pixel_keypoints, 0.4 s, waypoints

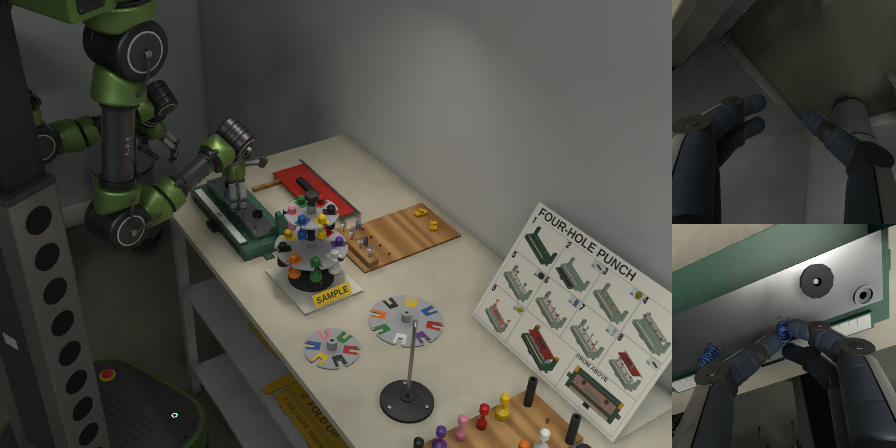R -250 -49 2034, 1 84 55, 29 52 -80, 1, tips 0 -10 146, 12 12 147, -12 5 146. L -496 -196 2318, 17 60 78, -98 1 20, 32, tips 0 25 145, 12 -24 147, -12 -24 146. Base. Camera 2038, 2 -81 -58

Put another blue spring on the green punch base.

R397409500400469499401473502t500504498i500493497m500500500 L313354500t500501500i500501500m500500500 B500500500
